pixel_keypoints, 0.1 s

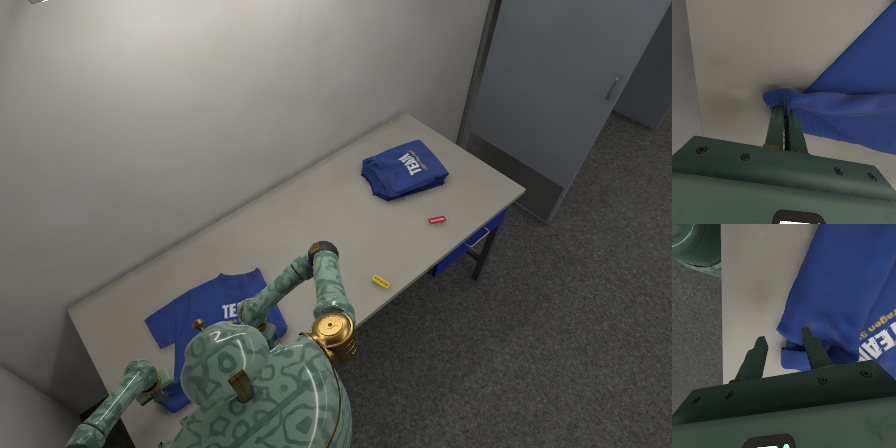R -253 407 1535, 4 64 77, -92 -28 28, 48. L -571 570 1464, 1 62 79, 77 -51 39, 4. Base. Camera 2342, -3 -63 -77

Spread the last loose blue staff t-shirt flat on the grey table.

R420653503434684501418670504 L315737500330753499325758501
